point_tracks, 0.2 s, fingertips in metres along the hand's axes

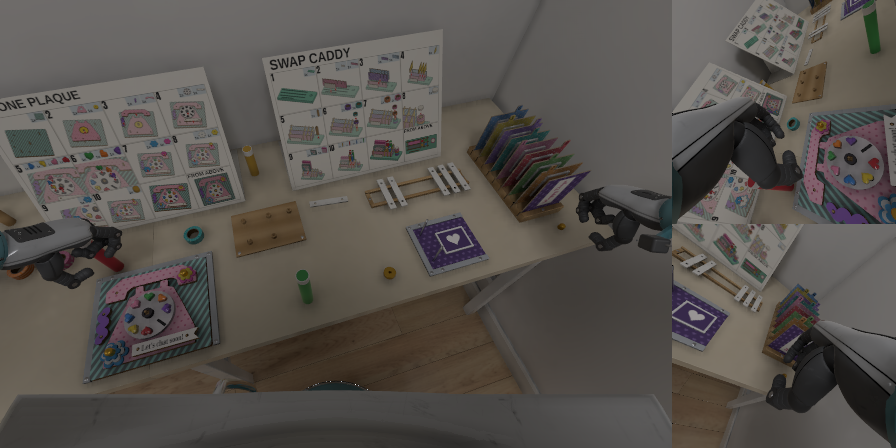R 456 12 551, 0 54 84, -3 -84 54, 12, tips 17 27 106, 17 66 107, 7 43 73. L -392 69 507, 0 54 84, -51 73 -46, 13, tips 18 -27 106, 17 -67 108, 6 -43 74. Base. Head 0 57. Camera 1388, 0 -54 -84
0: (641.4, 187.6, 0.450)
1: (589.1, 237.2, 0.542)
2: (580.7, 222.1, 0.560)
3 thumb: (0.017, 0.027, 0.106)
4 index: (0.017, 0.066, 0.107)
5 middle: (0.007, 0.043, 0.073)
10: (42.7, 226.5, 0.406)
11: (92.5, 272.1, 0.499)
12: (109.6, 256.4, 0.515)
13 thumb: (0.018, -0.027, 0.106)
14 index: (0.017, -0.067, 0.108)
15 middle: (0.006, -0.043, 0.074)
base: (0.000, 0.000, 0.000)
head: (0.000, 0.999)

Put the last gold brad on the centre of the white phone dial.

0: (635.9, 179.5, 0.484)
1: (586.4, 227.2, 0.577)
2: (582.4, 213.9, 0.594)
3 thumb: (0.017, 0.028, 0.106)
5 middle: (0.007, 0.043, 0.074)
10: (42.7, 226.5, 0.406)
11: (92.4, 272.2, 0.499)
12: (109.7, 256.3, 0.515)
13 thumb: (0.017, -0.027, 0.106)
